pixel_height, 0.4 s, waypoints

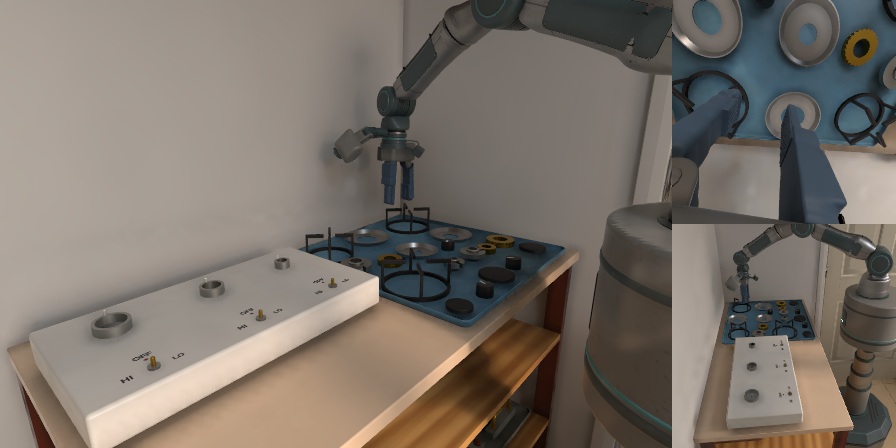R 138 267 1119, -5 100 -4, -80 -6 -59, 52. Base. Camera 387, -1 28 96, 100 3 0

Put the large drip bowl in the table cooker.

R371220055501502501500 B500500500
